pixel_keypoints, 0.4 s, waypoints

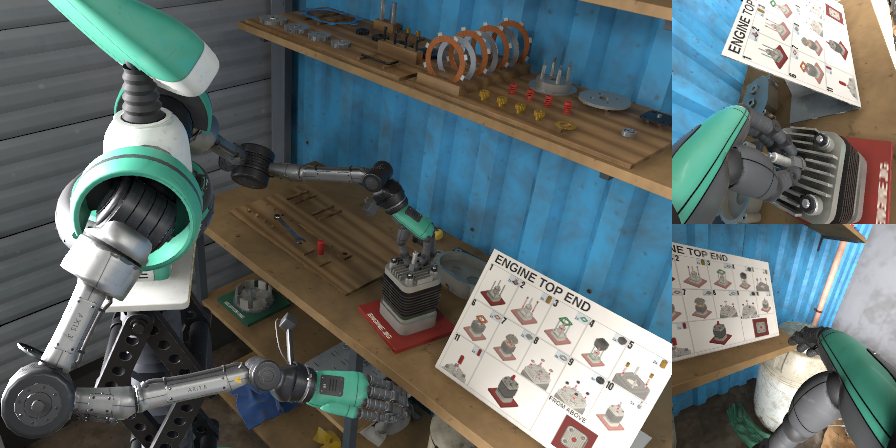R 58 318 1160, 43 53 73, 90 -16 -41, 96, tips 15 -21 118, 21 115 119, 4 116 120, -12 116 116, -28 111 97. L 182 88 1512, -2 85 52, -93 -21 31, 11, tips 17 -33 124, 24 -58 125, 6 -60 126, -10 -43 55, -22 -42 51. Base. Camera 1038, 5 -85 -52

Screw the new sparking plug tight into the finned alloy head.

R503726500503764499560760501t500500500i500500500m500500499r500500500l500502499 L581489501569552501585558500t500504500i500495500m500495500r500500500l500500500 B500500500
